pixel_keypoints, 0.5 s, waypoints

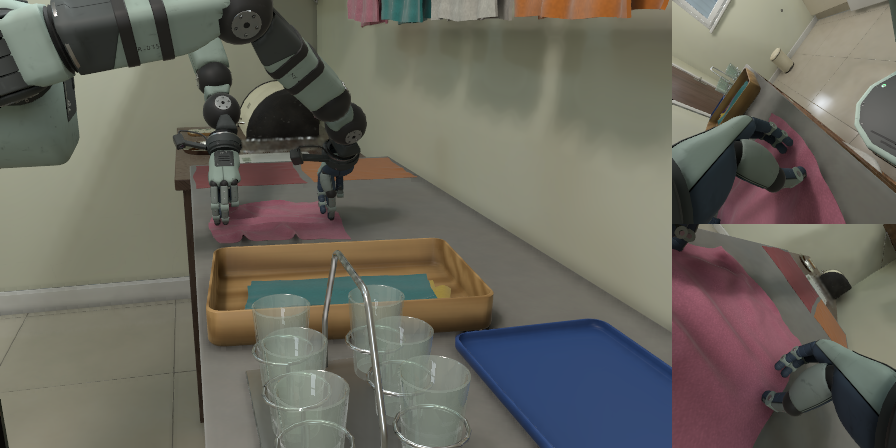R -14 -25 1190, 1 96 29, -18 -29 94, 30, tips 12 18 104, 20 61 106, 5 60 105, -8 34 56. L -209 -15 1157, 0 96 29, -19 -28 94, 30, tips 13 -18 104, 20 -61 105, 5 -60 105, -8 -34 56. Base. Camera 342, 0 -96 -29

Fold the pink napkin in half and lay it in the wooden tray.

R491390502494491500490478504t501499500i500500500m500500500r500500499 L381395502385486504385499500t500500500i500500500m500500500r501500500 B500500500
